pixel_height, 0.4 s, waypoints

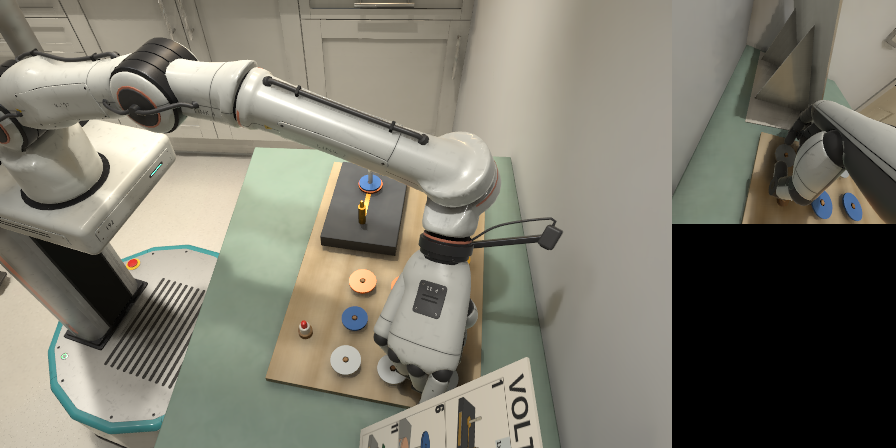R 117 652 256, 14 99 -8, -47 -1 -88, 20, tips 24 39 154, 24 96 156, 9 63 91, -15 60 81, -31 59 74. Camera 670, -4 77 64, 100 5 0

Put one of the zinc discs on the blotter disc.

R444372036500500500485t500503499i500497499m500500500r500500500l501500500
